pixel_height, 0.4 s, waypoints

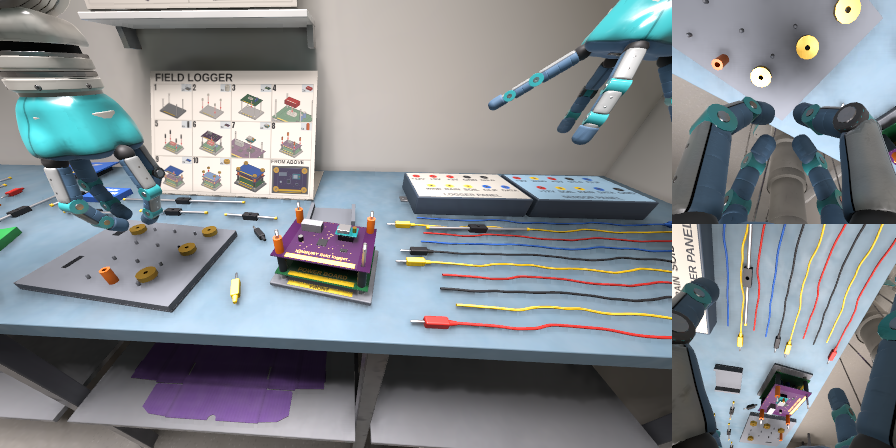R 303 61 304, -13 99 -1, -58 -9 -81, 116, tips 0 -65 123, 95 0 110, 0 65 123, -96 0 108. L -246 143 234, 0 100 0, 25 0 97, 24, tips 0 19 123, 19 0 123, 0 -19 123, -18 0 123. Base. Head 0 34. Camera 266, 0 57 82, 100 0 0

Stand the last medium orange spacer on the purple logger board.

R573127205500500500499t500500500i502500498m500500500r500500500 L076232102499500500501t500499500i500500501m500500499r500500500 B500500500
